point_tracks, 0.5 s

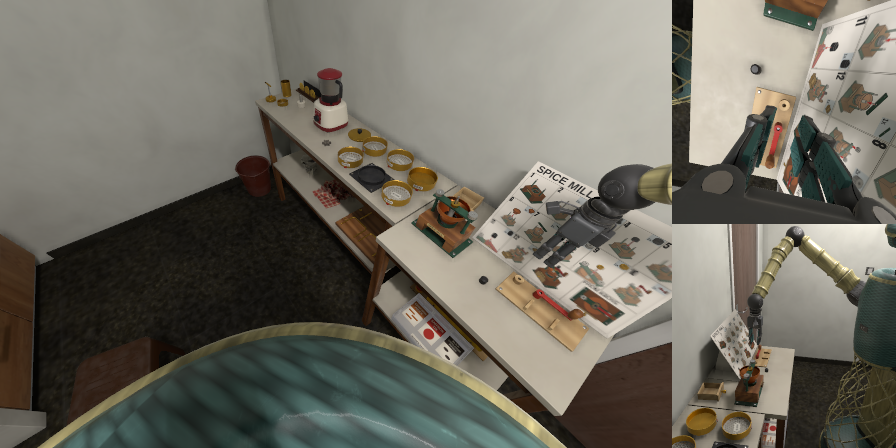R 563 76 670, -1 63 77, 83 -42 36, 31. Camera 730, 0 -64 -77
0: (585.0, 222.9, 0.577)
1: (544.6, 256.5, 0.661)
2: (555.1, 247.4, 0.679)

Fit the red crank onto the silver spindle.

0: (588.3, 255.9, 0.608)
1: (550.2, 284.8, 0.691)
2: (558.9, 274.4, 0.711)
